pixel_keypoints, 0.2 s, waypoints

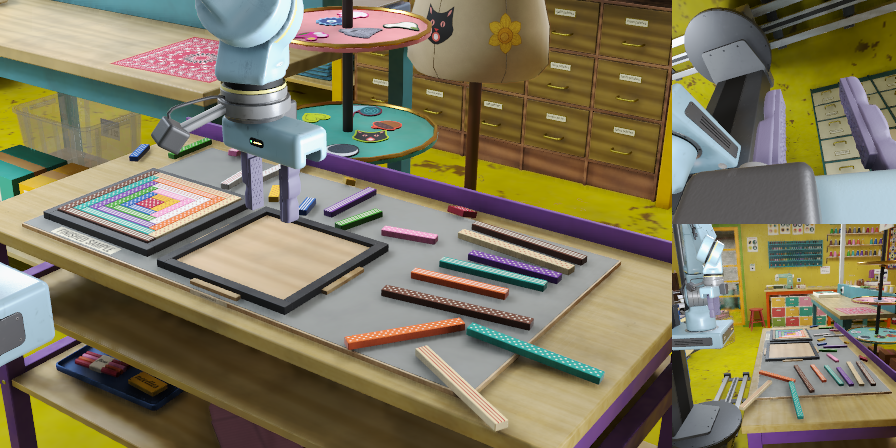R -78 -27 1008, 1 91 41, 74 27 -62, 38. Base. Camera 1352, -1 -91 -41

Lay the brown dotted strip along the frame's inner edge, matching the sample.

R452311536442467532467487536
